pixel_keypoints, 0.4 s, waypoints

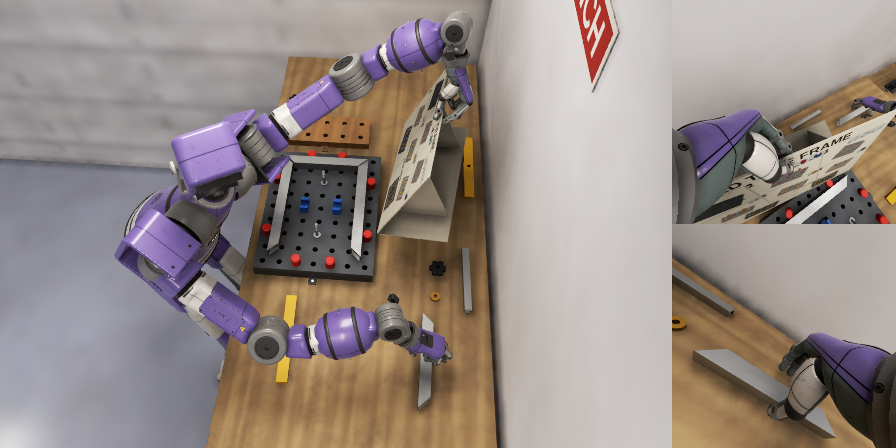R 236 340 1551, 2 57 82, 99 10 -9, 51, tips 15 14 125, 24 80 126, 6 80 125, -10 40 66. L 265 -270 1512, -54 66 53, -84 -49 -25, 0, tips 16 -39 124, 25 -52 125, 7 -51 125, -10 -43 55. Base. Camera 1529, -2 -57 -82

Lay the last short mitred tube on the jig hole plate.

R594666502578692502602696503t500502500i500498500m500498500r500500500 L634285500599337500606343500t505468483i496511495m498517490r500501501 B500500500
